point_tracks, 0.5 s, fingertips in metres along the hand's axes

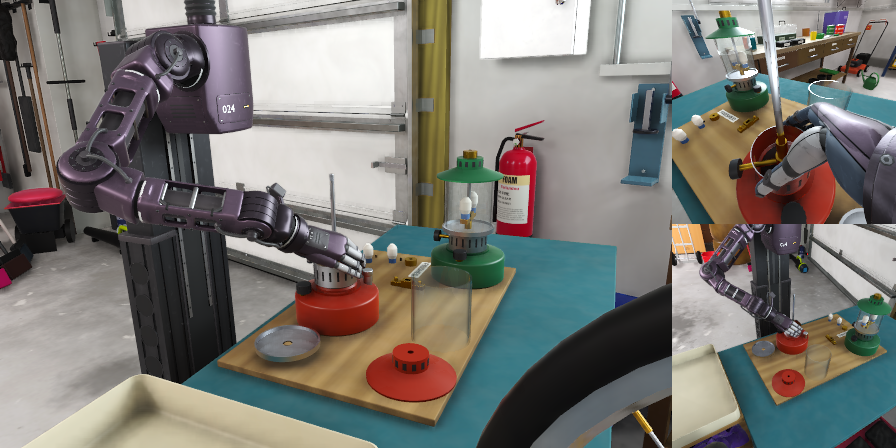R -1 66 970, 16 50 85, 98 2 -20, 81, tips 13 -9 104, 18 84 105, 3 85 106, -11 83 103, -23 88 85. Base. Camera 1281, -4 -96 -28
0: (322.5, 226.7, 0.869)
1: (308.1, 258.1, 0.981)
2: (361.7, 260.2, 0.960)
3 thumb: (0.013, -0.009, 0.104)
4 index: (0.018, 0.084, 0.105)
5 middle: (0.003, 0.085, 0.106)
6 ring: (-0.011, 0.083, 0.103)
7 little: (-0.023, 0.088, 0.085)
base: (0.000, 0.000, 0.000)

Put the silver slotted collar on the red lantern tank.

0: (323.2, 232.5, 0.872)
1: (312.5, 262.9, 0.982)
2: (358.0, 265.4, 0.965)
3 thumb: (0.012, 0.006, 0.107)
4 index: (0.018, 0.078, 0.107)
5 middle: (0.003, 0.078, 0.106)
6 ring: (-0.011, 0.081, 0.102)
7 little: (-0.024, 0.089, 0.085)
